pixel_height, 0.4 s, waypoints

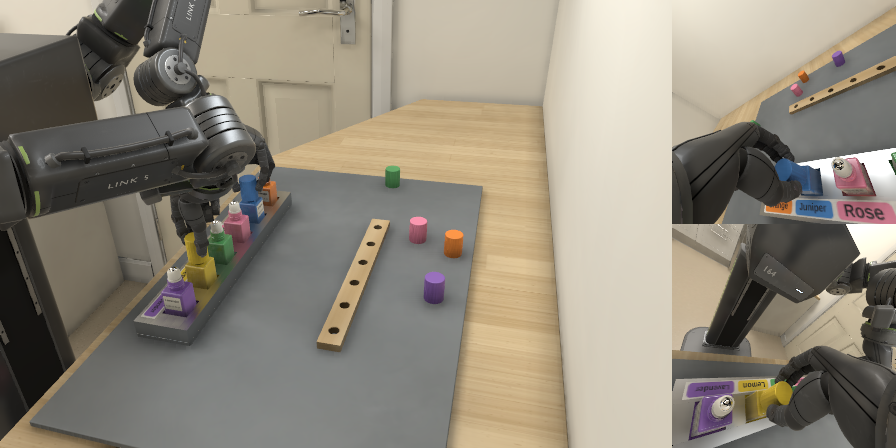R -198 401 648, 0 100 0, -53 0 85, 23, tips 13 21 105, 20 57 105, 6 57 105, -8 34 55, -18 33 50. L -151 402 820, 0 100 0, -97 0 -25, 22, tips 13 -21 105, 21 -55 106, 6 -57 106, -8 -34 55, -18 -32 49. Base. Camera 499, -1 51 86, 100 3 0

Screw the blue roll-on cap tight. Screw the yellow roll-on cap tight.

R195242097499559500483t501515496i499494499m499493498r500500499l501500498 L247183096501559500482t502480494i498511497m499509496r500500497l501499498
